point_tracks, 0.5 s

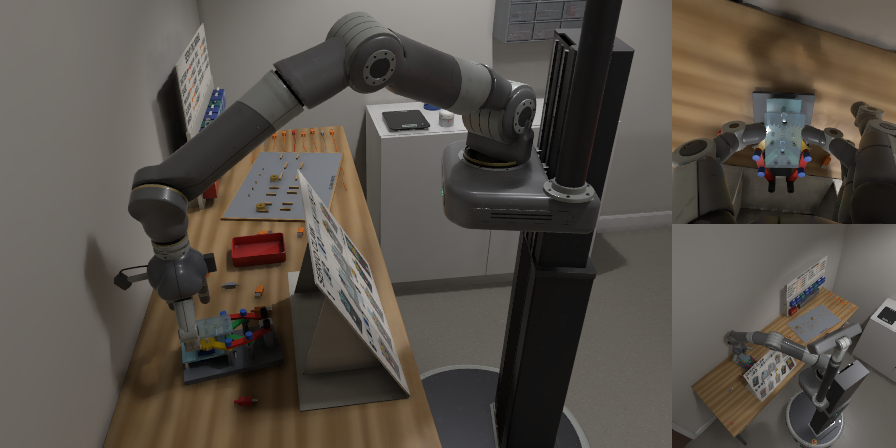R -265 194 1027, 5 86 51, -28 -48 83, 43, tips 0 -34 159, 30 96 176, 0 32 161, -30 96 176. Base. Camera 1611, -4 -87 -50
0: (178.2, 275.8, 0.966)
1: (192.0, 339.6, 1.001)
2: (189.8, 317.9, 1.053)
3: (0.000, -0.034, 0.159)
4: (0.030, 0.096, 0.176)
5: (0.000, 0.032, 0.161)
6: (-0.030, 0.096, 0.176)
base: (0.000, 0.000, 0.000)

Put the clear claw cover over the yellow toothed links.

0: (178.5, 279.7, 0.969)
1: (192.1, 340.3, 1.011)
2: (190.5, 323.7, 1.051)
3: (0.000, -0.026, 0.155)
5: (0.000, 0.018, 0.156)
